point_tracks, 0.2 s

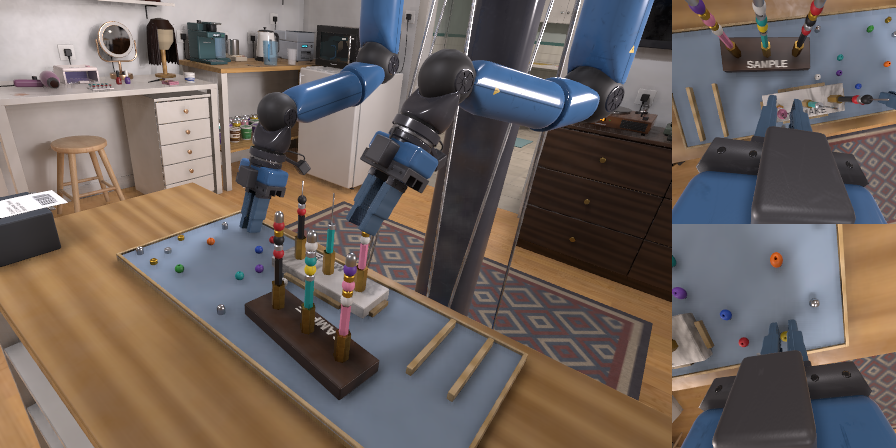R -170 1 814, -27 93 23, -73 -36 59, 14. L 40 -5 582, -49 86 14, -52 -42 74, 22. Base. Camera 404, 7 -89 -45
0: (263.8, 165.4, 0.786)
1: (255.0, 226.3, 0.804)
2: (244.9, 220.3, 0.824)
10: (405.8, 145.4, 0.565)
11: (354.5, 213.8, 0.598)
12: (371.3, 225.9, 0.567)
base: (0.000, 0.000, 0.000)

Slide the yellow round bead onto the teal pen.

0: (263.8, 162.5, 0.783)
1: (254.6, 223.5, 0.802)
2: (245.2, 218.0, 0.820)
10: (406.6, 141.4, 0.563)
11: (353.6, 209.3, 0.598)
12: (373.3, 223.3, 0.561)
